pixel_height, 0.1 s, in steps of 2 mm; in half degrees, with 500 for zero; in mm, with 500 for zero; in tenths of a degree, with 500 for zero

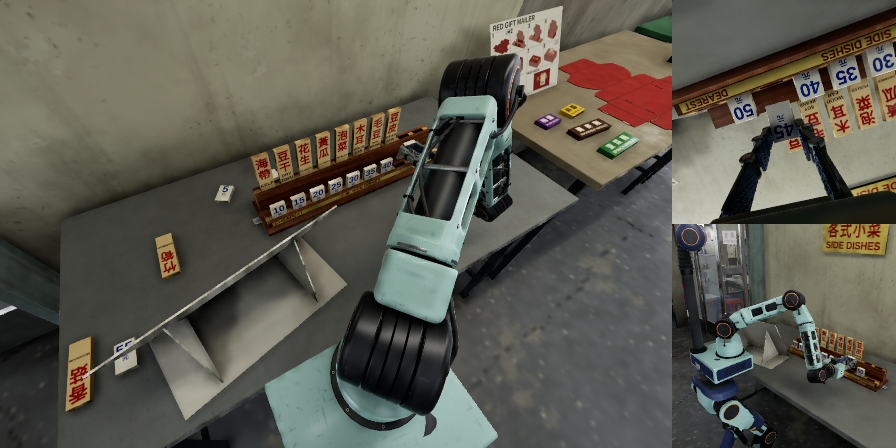R 227 546 690, -51 11 85, -86 -7 -50, 40. Base. Camera 1460, 0 80 60, 100 0 0

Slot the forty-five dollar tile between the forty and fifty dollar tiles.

R409151452500500500489 B500500500
